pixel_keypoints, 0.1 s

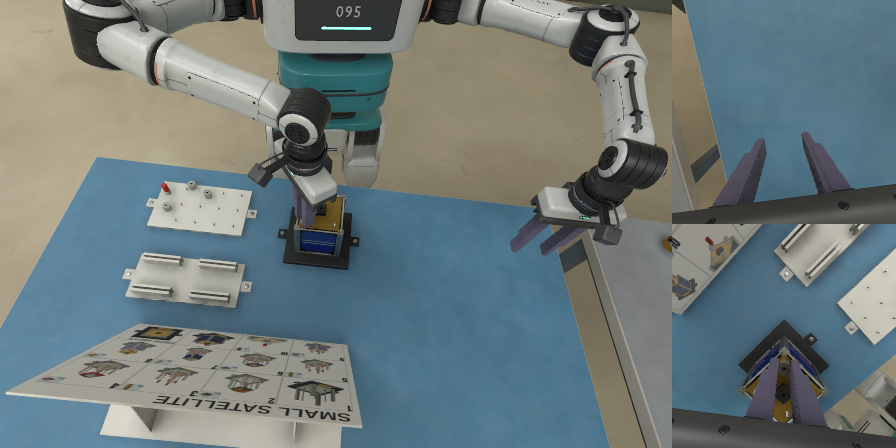R -63 -16 714, -8 51 86, -54 -74 39, 17. L 399 46 728, -8 51 86, -99 -11 -3, 52. Base. Camera 1603, 8 -51 -86

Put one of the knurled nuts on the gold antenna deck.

R468433501468494504467481498 L730486500 B500500500
